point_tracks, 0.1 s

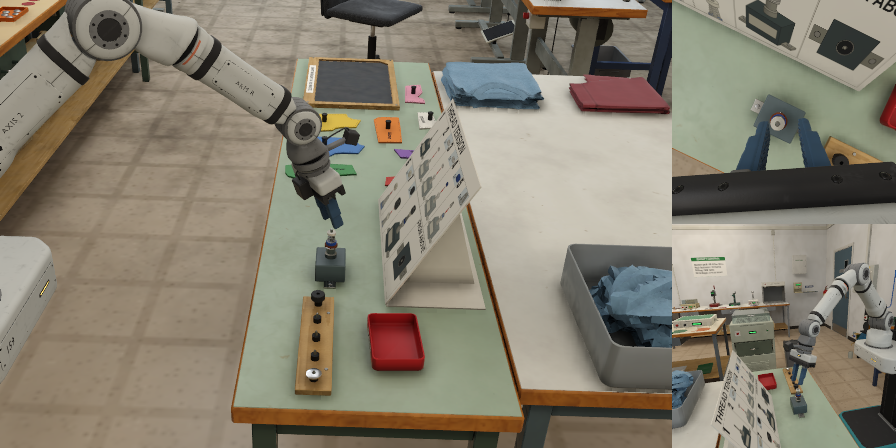R -8 -14 1490, 27 75 61, 50 44 -75, 30. Base. Camera 877, 3 -86 -50
0: (313.2, 166.9, 1.417)
1: (324.4, 210.5, 1.509)
2: (337.2, 221.6, 1.471)
base: (0.000, 0.000, 0.000)

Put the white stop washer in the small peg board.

0: (312.2, 174.7, 1.435)
1: (325.9, 216.0, 1.528)
2: (337.4, 227.8, 1.489)
